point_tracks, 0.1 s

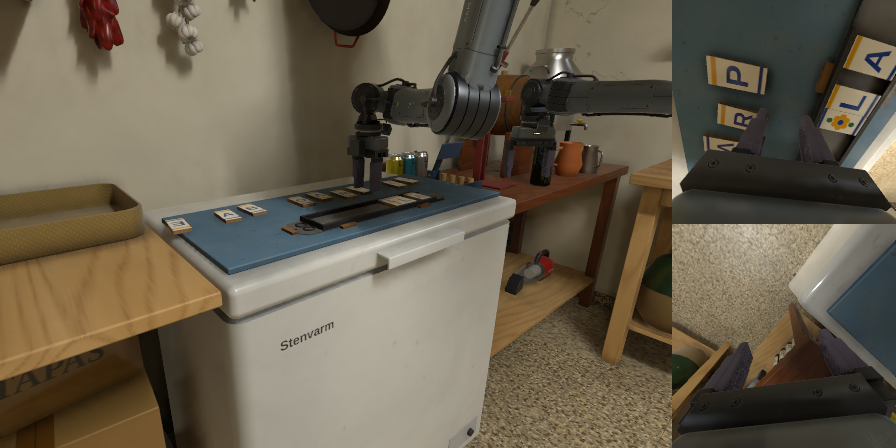R 527 -143 1092, 0 95 32, -100 -1 2, 94. L 78 -99 1000, 0 95 32, 67 24 -70, 45. Base. Camera 271, 0 -95 -31
0: (532.3, 126.7, 1.055)
1: (546.2, 171.3, 1.091)
2: (504.7, 171.1, 1.093)
10: (366.9, 135.6, 0.962)
11: (375.2, 186.0, 0.977)
12: (356.5, 181.7, 1.023)
base: (0.000, 0.000, 0.000)

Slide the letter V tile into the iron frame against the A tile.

0: (532.3, 126.6, 1.054)
1: (546.2, 171.2, 1.091)
2: (504.6, 171.0, 1.093)
10: (354.2, 135.4, 0.965)
11: (365.4, 184.8, 0.989)
12: (341.8, 182.2, 1.016)
